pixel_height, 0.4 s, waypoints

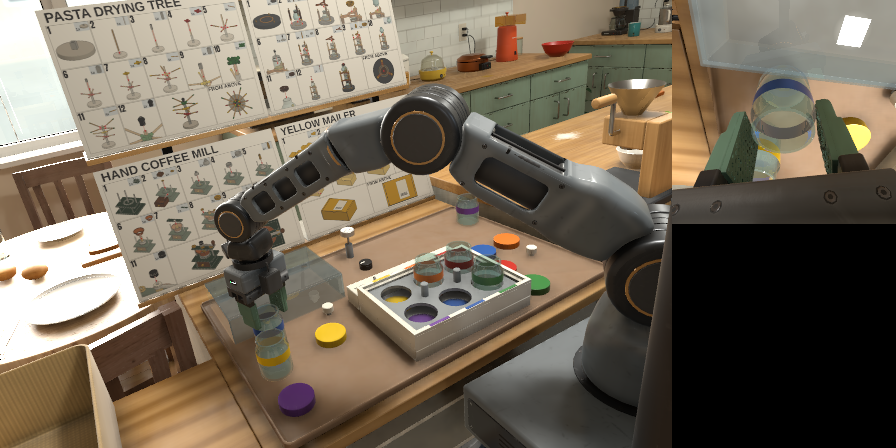R -192 473 721, 0 100 0, 67 0 74, 52. Base. Camera 552, -5 41 91, 99 13 0

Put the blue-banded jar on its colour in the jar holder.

R264307085499500501491 B500500500
